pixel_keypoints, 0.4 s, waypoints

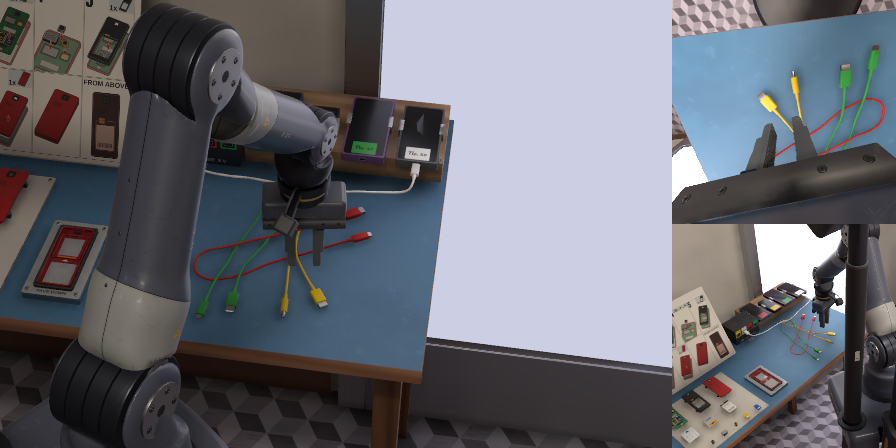R -44 44 1564, -2 72 70, -100 1 -3, 23. Base. Camera 1193, 1 -72 -70

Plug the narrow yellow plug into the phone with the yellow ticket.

R444503498462596497431594499
